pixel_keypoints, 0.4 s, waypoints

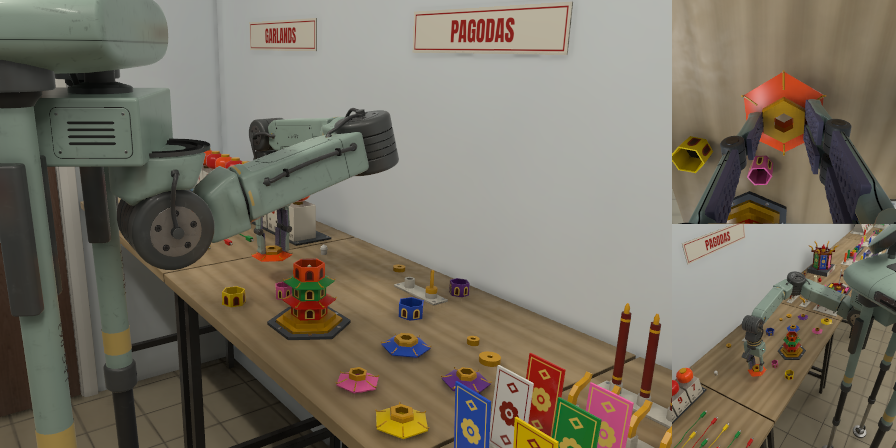R -144 44 1407, -1 96 28, 82 -15 56, 40. Base. Camera 507, 1 -96 -27

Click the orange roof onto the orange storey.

R450413399447501408455499393 B500500500
